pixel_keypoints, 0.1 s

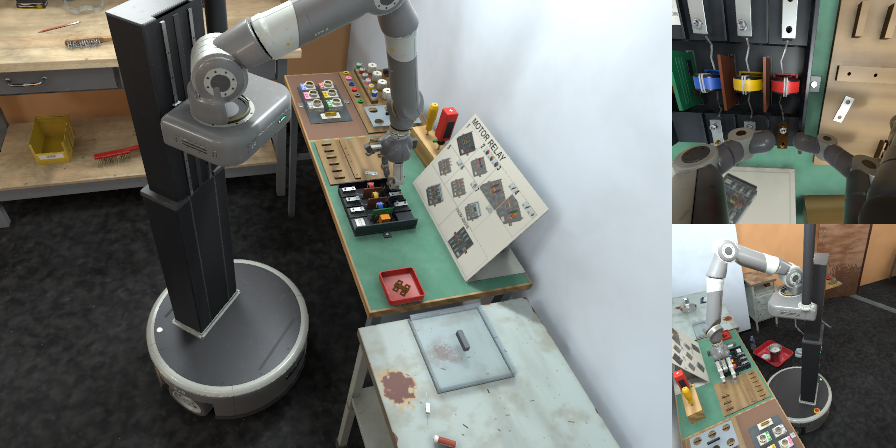R 168 -144 1579, -9 69 72, -25 -71 65, 20, tips 0 -22 158, 30 124 157, 0 21 160, -30 123 158. Base. Camera 1081, 9 -69 -72

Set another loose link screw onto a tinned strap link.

R558387500552437502549427498t500500499i500500500m500500500r500502498 B500500500
